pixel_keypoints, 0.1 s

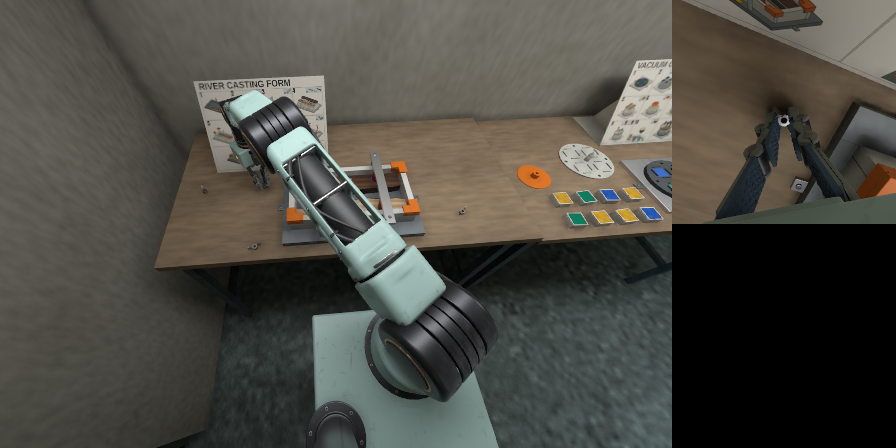R -261 -147 903, 0 53 85, 76 -56 35, 14. Base. Head -5 58. Camera 1552, 0 -53 -85

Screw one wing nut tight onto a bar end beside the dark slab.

R417397495423438498428434493 B500500500
